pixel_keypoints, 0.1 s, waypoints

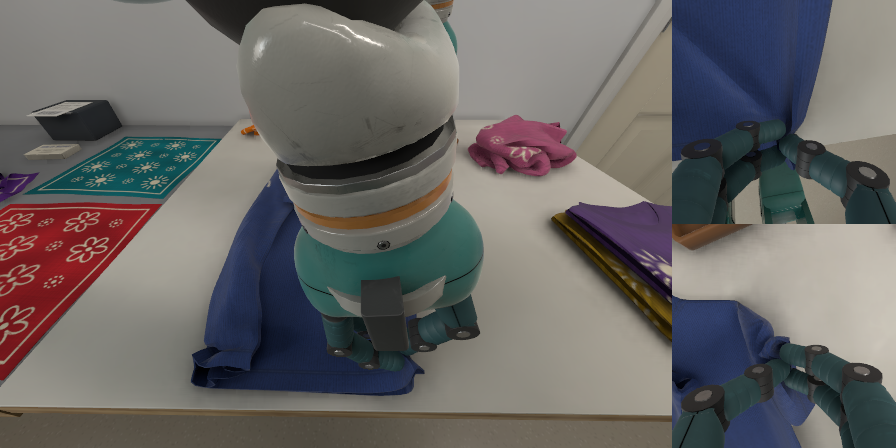R 115 -142 391, 9 65 75, 93 21 -29, 0, tips 0 -4 142, 12 5 144, -12 7 145. L 51 96 195, 25 72 65, 97 -13 -23, 0, tips 0 5 142, 12 -7 144, -12 -5 144. Base. Head 0 42. Camera 1049, 0 -74 -67

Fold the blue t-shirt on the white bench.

R547211434540351463552350467t500519489i500484491m500481491 L480529506560669473536673485t500482490i500516492m500513494 B500500500 E499500
